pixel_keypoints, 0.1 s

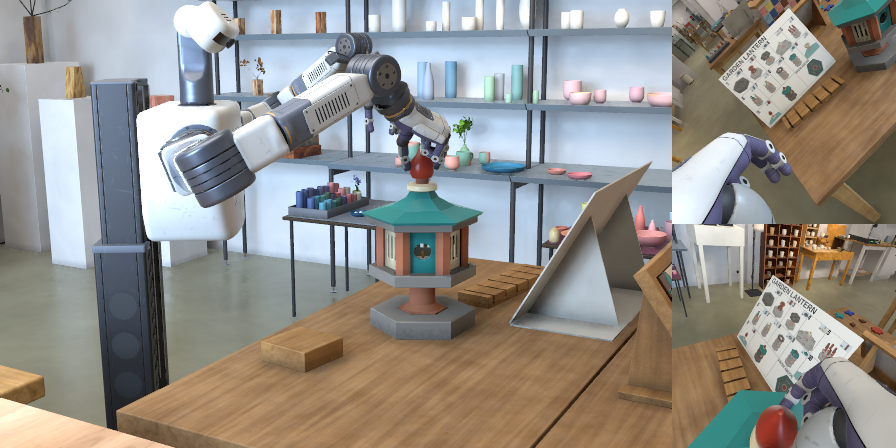R 158 -110 1658, -3 78 62, 99 -6 12, 24, tips 15 19 124, 15 71 125, 6 44 63, -10 42 56, -22 42 51. L 114 -234 2225, 2 98 20, -72 -13 68, 58, tips 16 -10 124, 24 -83 126, 6 -83 125, -10 -41 66, -21 -39 60. Base. Camera 547, -2 -98 -21

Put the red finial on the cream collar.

R591329501578414501593412500t501514497i502487497m500500500r500500500l500500500 L545282500532355501558357499t500501500i500500499m500499501r500500500l500500500 B500500500
